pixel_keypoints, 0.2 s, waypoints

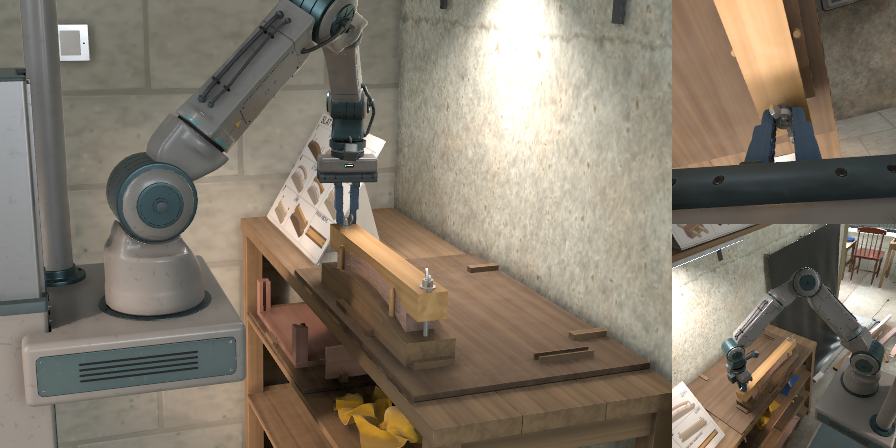R 20 -13 1767, -2 97 26, -99 2 -14, 15. Base. Camera 596, 1 -97 -26

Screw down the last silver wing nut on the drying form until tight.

R510397501514488497505487503 B500500500
